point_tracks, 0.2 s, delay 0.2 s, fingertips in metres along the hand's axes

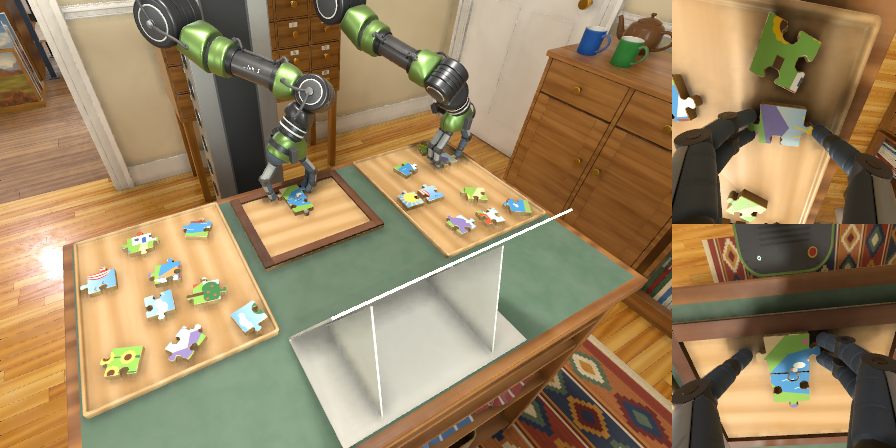R -110 -81 909, -2 74 67, 88 -31 37, 70, tips 0 -44 145, 12 43 146, -12 43 147. L 303 -183 1038, -2 73 68, 85 -34 39, 61, tips 0 39 146, 12 -38 147, -12 -39 147. Base. Camera 585, 2 -74 -68
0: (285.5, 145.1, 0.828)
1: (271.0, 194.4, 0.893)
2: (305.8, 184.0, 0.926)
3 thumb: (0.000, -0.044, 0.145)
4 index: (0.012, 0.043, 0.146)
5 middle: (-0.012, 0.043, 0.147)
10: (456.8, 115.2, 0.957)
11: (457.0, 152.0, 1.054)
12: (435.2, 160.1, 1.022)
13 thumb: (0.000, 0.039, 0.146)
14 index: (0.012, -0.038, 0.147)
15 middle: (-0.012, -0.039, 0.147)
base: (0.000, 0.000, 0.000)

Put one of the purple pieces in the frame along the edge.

0: (285.7, 141.5, 0.823)
1: (270.9, 191.4, 0.887)
2: (306.2, 181.0, 0.920)
3 thumb: (0.000, -0.044, 0.146)
4 index: (0.012, 0.044, 0.146)
5 middle: (-0.012, 0.044, 0.147)
10: (457.6, 112.2, 0.951)
11: (455.8, 150.2, 1.045)
12: (437.9, 156.8, 1.019)
13 thumb: (0.000, 0.034, 0.145)
14 index: (0.012, -0.034, 0.146)
15 middle: (-0.012, -0.034, 0.147)
